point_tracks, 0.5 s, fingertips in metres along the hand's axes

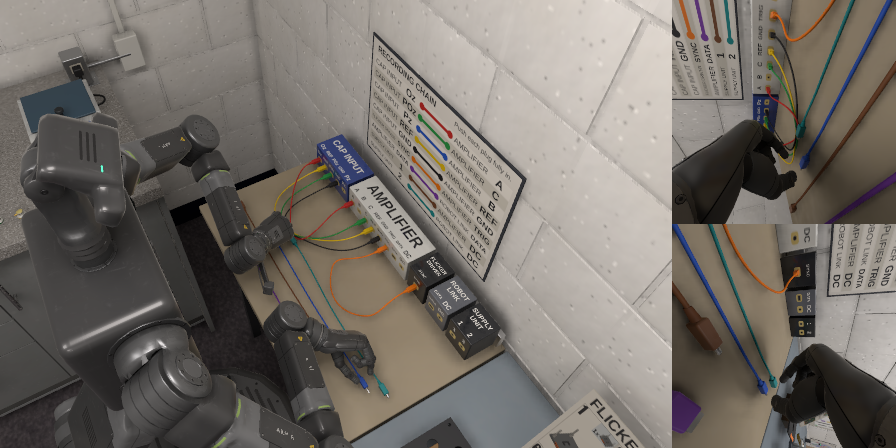R 58 329 1215, 40 89 21, 86 -44 26, 10, tips 15 29 124, 15 65 125, 6 43 74, -10 40 66, -21 39 59. L -164 21 1448, -30 -9 95, -88 42 -24, 10, tips 15 -29 124, 16 -65 125, 7 -43 74, -10 -40 66, -21 -39 60. Base. Camera 1209, 0 -60 -80
0: (339.8, 326.1, 1.190)
1: (355.6, 376.4, 1.211)
2: (367.2, 369.3, 1.219)
3 thumb: (0.015, 0.029, 0.124)
4 index: (0.015, 0.065, 0.125)
5 middle: (0.006, 0.043, 0.074)
6 ring: (-0.010, 0.040, 0.066)
7 little: (-0.021, 0.039, 0.059)
10: (281.7, 236.1, 1.334)
11: (267.0, 233.4, 1.445)
12: (277.2, 228.6, 1.452)
13 thumb: (0.015, -0.029, 0.124)
14 index: (0.016, -0.065, 0.125)
15 middle: (0.007, -0.043, 0.074)
16 ring: (-0.010, -0.040, 0.066)
17 little: (-0.021, -0.039, 0.060)
base: (0.000, 0.000, 0.000)

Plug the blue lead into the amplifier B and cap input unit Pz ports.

0: (340.0, 327.1, 1.194)
1: (355.8, 377.4, 1.214)
2: (367.3, 370.5, 1.222)
3 thumb: (0.016, 0.029, 0.124)
10: (282.5, 237.2, 1.337)
11: (267.3, 234.3, 1.447)
12: (277.5, 229.4, 1.455)
13 thumb: (0.015, -0.030, 0.124)
15 middle: (0.007, -0.043, 0.073)
16 ring: (-0.010, -0.040, 0.065)
